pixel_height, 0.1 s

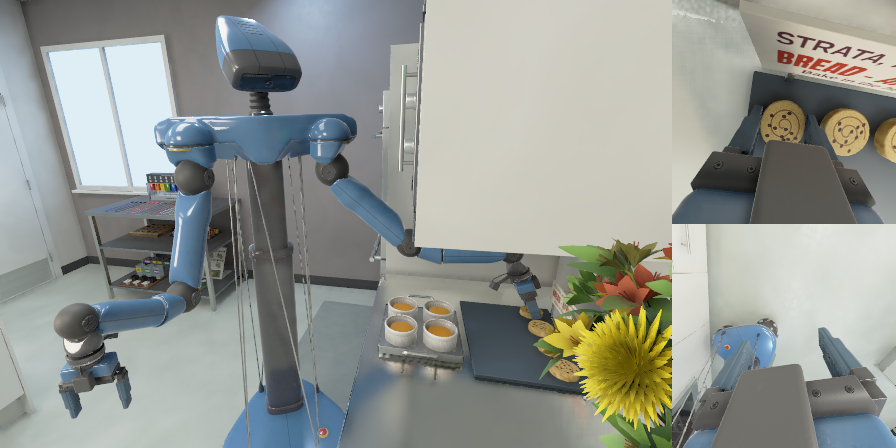R -556 618 613, 0 100 0, -97 0 -23, 94. L 645 631 989, 40 91 -10, -24 0 -97, 60. Base. Camera 663, -1 30 95, 100 2 0

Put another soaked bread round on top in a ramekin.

R101404045 L531304050500500500499
